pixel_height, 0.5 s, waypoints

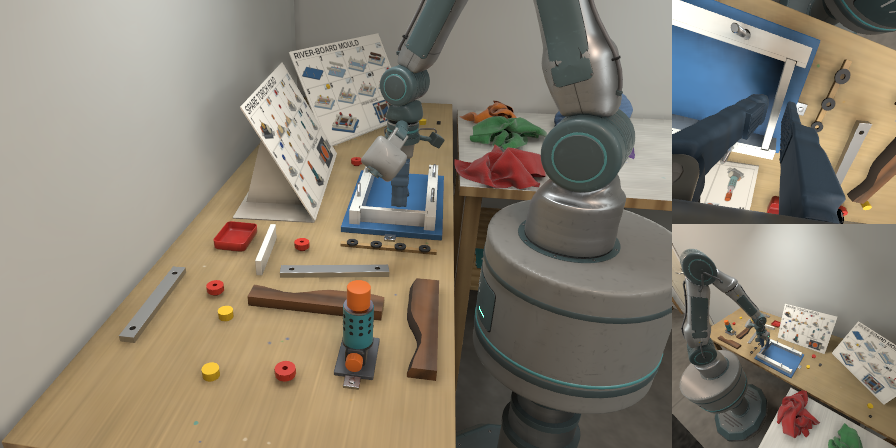R 133 521 1065, 1 100 -1, -18 -1 -98, 21. Base. Camera 598, 0 48 88, 100 0 0

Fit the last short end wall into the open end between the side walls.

R399183116500500500500 B500500500
